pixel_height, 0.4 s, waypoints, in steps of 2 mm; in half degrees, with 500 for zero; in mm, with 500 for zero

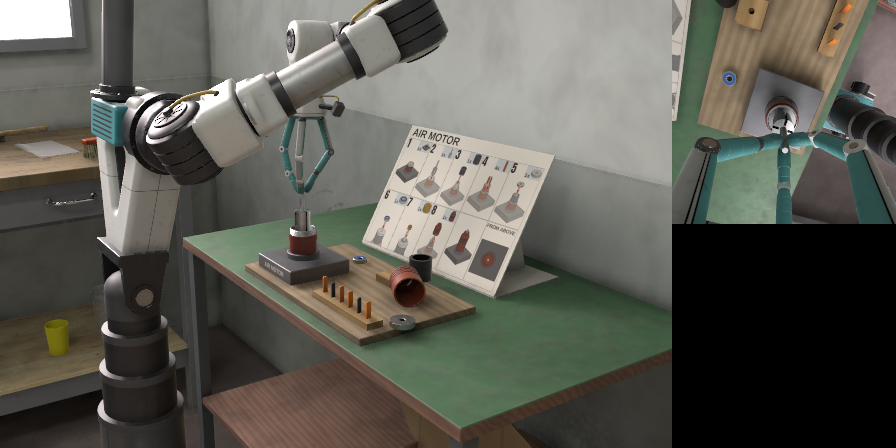R -70 412 1586, -5 100 -1, -93 -5 -38, 4, tips 0 -8 199, 7 5 199, -8 5 199. Camera 1424, 0 30 96, 100 0 0

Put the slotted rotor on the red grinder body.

R302186506500501500502t500499500i501501500m499500501
